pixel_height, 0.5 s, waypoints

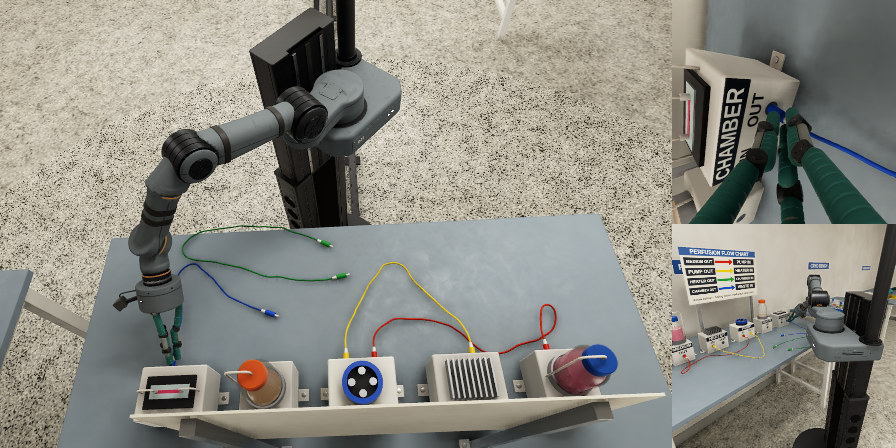R -454 1064 256, 4 71 -71, -87 37 33, 10. Base. Camera 1122, -4 86 50, 100 5 0

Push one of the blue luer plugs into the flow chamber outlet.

R171354058502500501490 B500500501
